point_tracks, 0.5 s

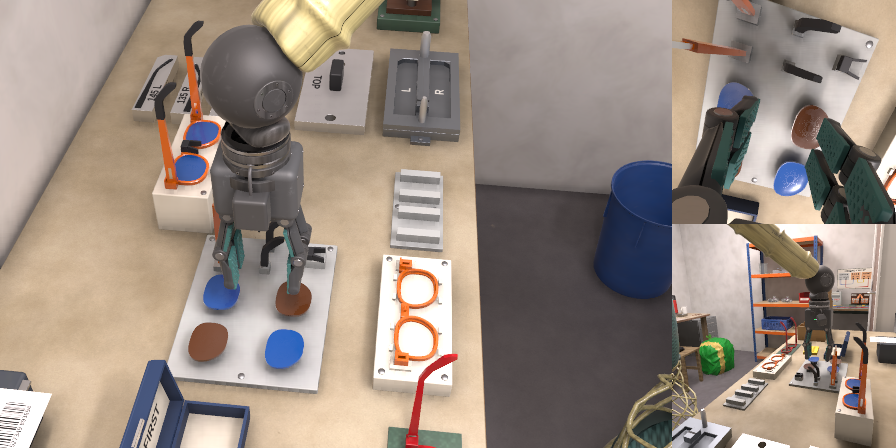R -75 42 837, -1 73 68, 99 8 -6, 53. Camera 684, 2 -73 -69
0: (257.5, 175.4, 0.755)
1: (229.4, 260.1, 0.840)
2: (298.0, 265.7, 0.835)

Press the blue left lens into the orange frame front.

0: (209.8, 177.4, 0.765)
1: (185.7, 260.6, 0.849)
2: (253.3, 266.6, 0.845)
